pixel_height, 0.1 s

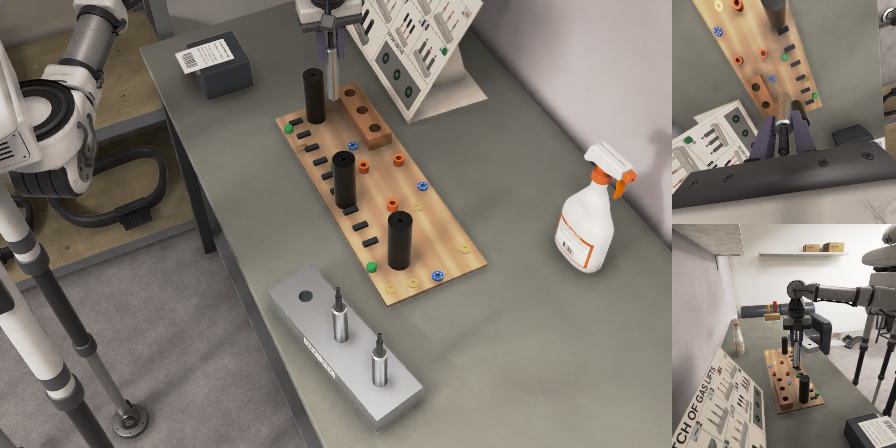R -51 965 1187, 0 100 1, -97 0 -23, 23. Base. Camera 1209, -3 78 63, 100 4 0

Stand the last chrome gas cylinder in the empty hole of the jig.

R322068252499500500477 B500500500
